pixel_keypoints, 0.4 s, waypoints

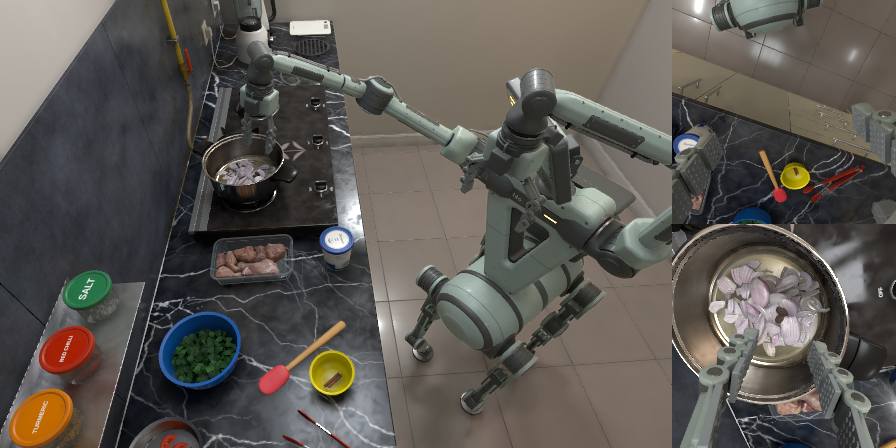R -210 -220 1146, -15 67 73, 91 38 -16, 51. L 296 -29 803, 0 67 74, 60 59 -53, 116. Camera 1786, 0 -67 -74

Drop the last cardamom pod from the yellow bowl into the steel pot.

R444288458419337466463363458 L673403500
